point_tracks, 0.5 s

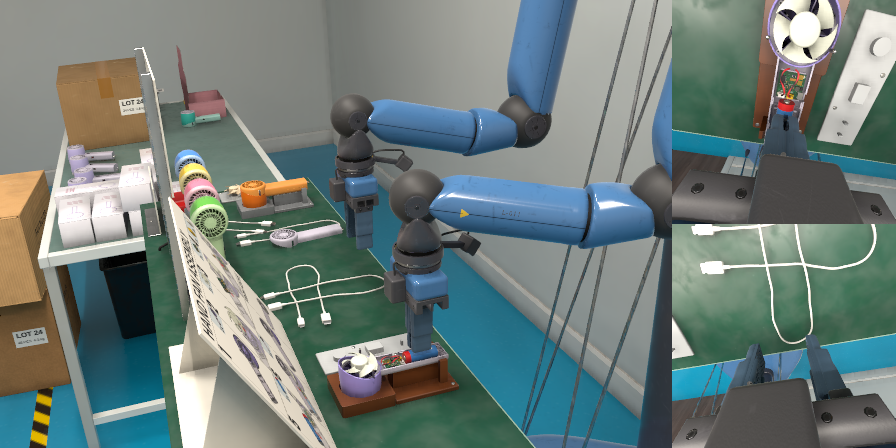R 42 22 1279, 6 92 39, -29 -36 89, 48. L 121 169 1022, 6 92 40, -30 -36 88, 4. Base. Camera 1398, -6 -92 -39
0: (354.8, 172.5, 1.232)
1: (364.3, 242.1, 1.249)
2: (352.6, 228.2, 1.309)
10: (417.1, 265.6, 0.974)
11: (414.9, 335.2, 1.032)
12: (421.5, 343.5, 1.011)
base: (0.000, 0.000, 0.000)

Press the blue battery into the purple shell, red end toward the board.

0: (354.6, 172.6, 1.231)
1: (364.1, 242.2, 1.249)
2: (352.4, 228.2, 1.309)
10: (417.0, 271.1, 0.977)
11: (414.4, 339.6, 1.037)
12: (421.8, 349.2, 1.013)
